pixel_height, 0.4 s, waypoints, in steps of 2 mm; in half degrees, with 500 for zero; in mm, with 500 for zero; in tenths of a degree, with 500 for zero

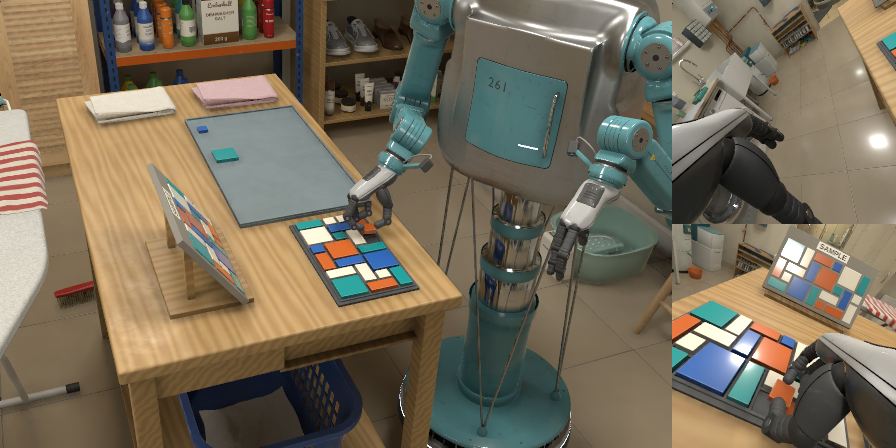R 97 903 1396, 7 95 -29, -97 -1 -26, 11, tips 18 28 107, 18 64 108, 7 44 63. L 434 776 1140, 1 100 2, 62 -3 78, 96, tips 15 12 123, 21 -106 124, 4 -106 125. Base. Camera 1782, 2 54 84, 100 -3 0

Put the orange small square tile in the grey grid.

R372235436500488499489t499505497i501493497m500500500 L568253503 B500500500
